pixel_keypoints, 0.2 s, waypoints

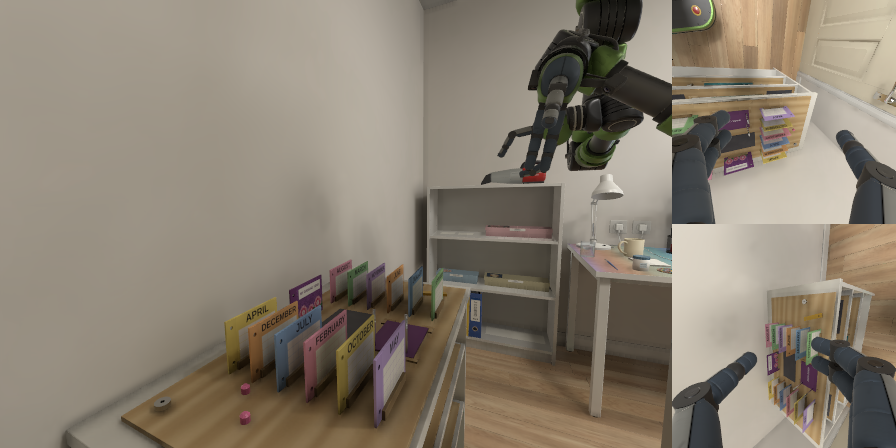R 485 -168 839, -57 65 50, 67 72 -17, 59, tips 0 -39 145, 12 38 146, -12 38 146. L 328 -128 488, -33 93 -16, -43 -30 -85, 117, tips 0 68 146, 12 -66 147, -12 -66 147. Base. Camera 357, -3 -99 -11

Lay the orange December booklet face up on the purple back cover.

R715354502663391503688424501t500500500i500500500m500500500 L720282503711339499698409507t500500500i500500500m500500500 B533546470
